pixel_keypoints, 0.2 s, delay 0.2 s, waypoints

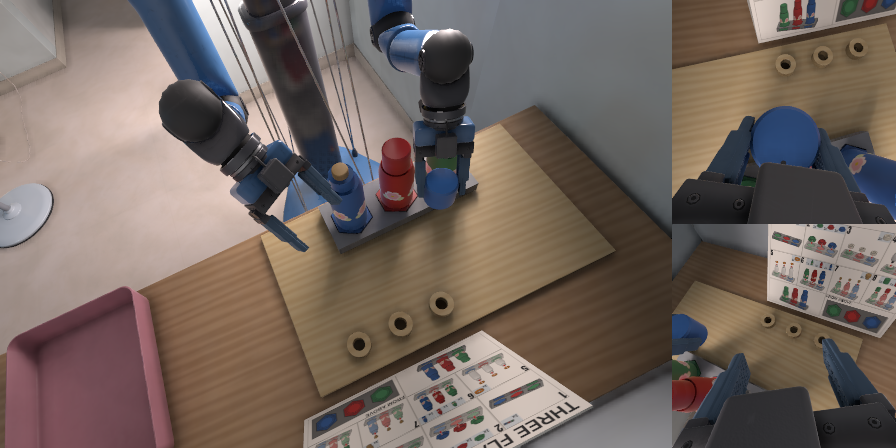R -31 -5 539, 68 62 40, -55 79 -28, 80. L 194 -68 659, 13 83 55, -99 6 15, 62. Base. Camera 829, -15 -43 -89

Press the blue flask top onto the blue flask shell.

R413417489492460489455538488 L544311470525411477564412475 B500499500
